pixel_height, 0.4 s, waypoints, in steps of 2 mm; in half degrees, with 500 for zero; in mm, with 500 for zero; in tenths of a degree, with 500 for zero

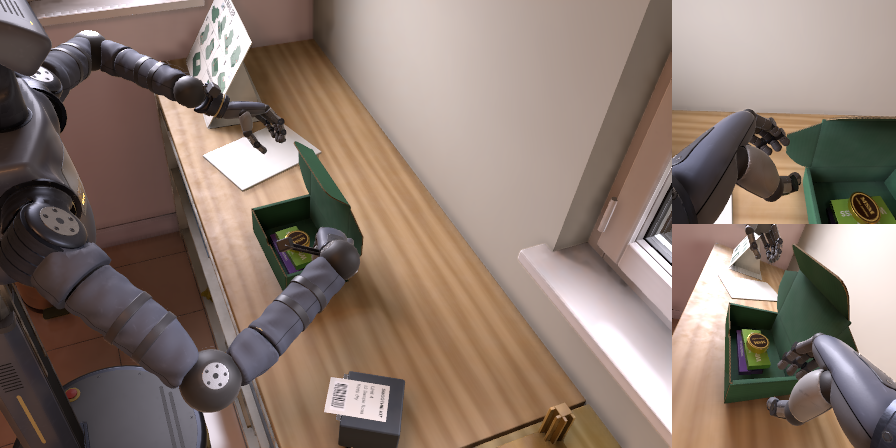R -4 990 933, -21 95 22, 14 -20 97, 41, tips 15 19 124, 21 75 126, 4 74 125, -13 75 122, -28 77 109. L -120 910 1245, 52 75 -42, -76 17 -63, 39, tips 15 -20 124, 21 -74 125, 4 -74 125, -12 -75 121, -27 -77 109. Base. Camera 1945, 3 69 73, 100 -4 0

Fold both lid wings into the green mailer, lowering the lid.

R324259491514550524499t500499500i500500500m500499500r500500500l500500500 L291139513465504497499t500501500i500500500m500500500r500500500l500500500 B500500500
